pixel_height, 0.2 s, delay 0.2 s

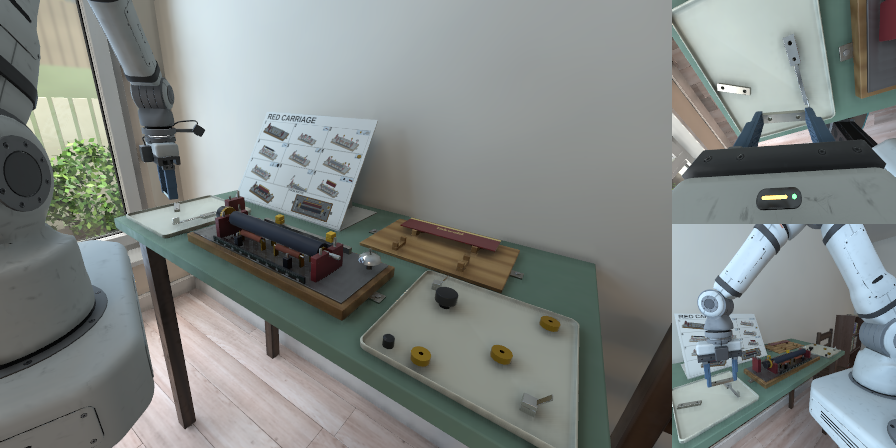R -409 224 747, 0 100 0, 63 0 -77, 59. Base. Camera 307, 1 37 93, 100 -4 0

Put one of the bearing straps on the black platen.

R183178122499551500490
